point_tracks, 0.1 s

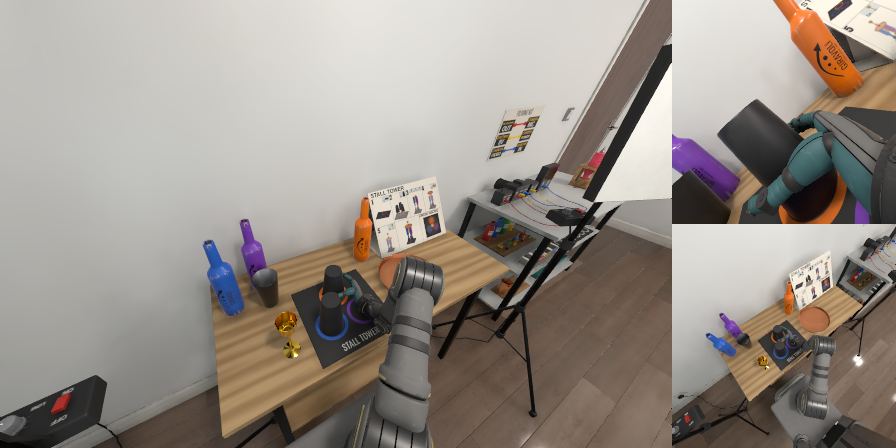R -8 220 818, -99 -9 15, 17 -53 83, 81, tips 13 -16 100, 18 95 101, 3 95 102. Base. Camera 706, 0 -83 -56
0: (366.0, 287.6, 0.801)
1: (330.4, 294.4, 0.776)
2: (335.3, 273.4, 0.860)
3: (0.013, -0.016, 0.100)
4: (0.018, 0.095, 0.101)
5: (0.003, 0.095, 0.102)
base: (0.000, 0.000, 0.000)

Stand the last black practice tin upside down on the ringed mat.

0: (370.9, 279.2, 0.772)
1: (333.9, 285.4, 0.749)
2: (339.0, 264.9, 0.833)
3: (0.013, -0.017, 0.100)
4: (0.018, 0.096, 0.101)
